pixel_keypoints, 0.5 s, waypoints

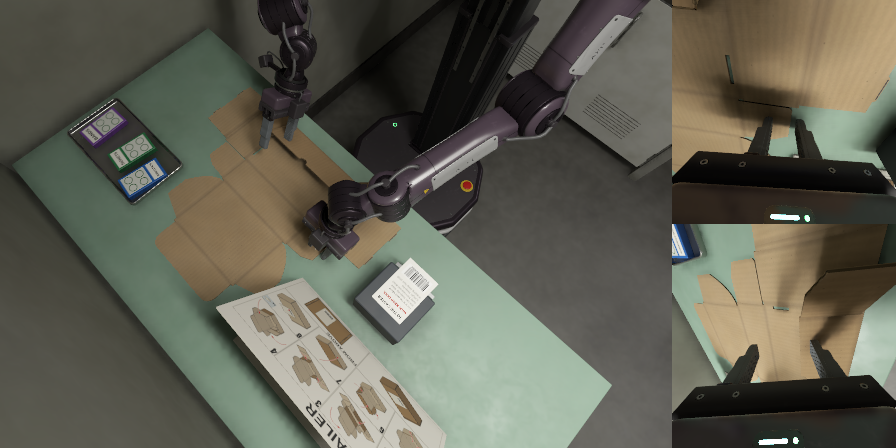R -136 -196 963, -30 72 62, 61 -36 71, 69. L -36 52 922, -27 43 86, 69 71 -14, 30. Base. Camera 902, 1 -34 -94

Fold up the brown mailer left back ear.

R453302508426380506455366510 L492493503484538503471517502 B500500500
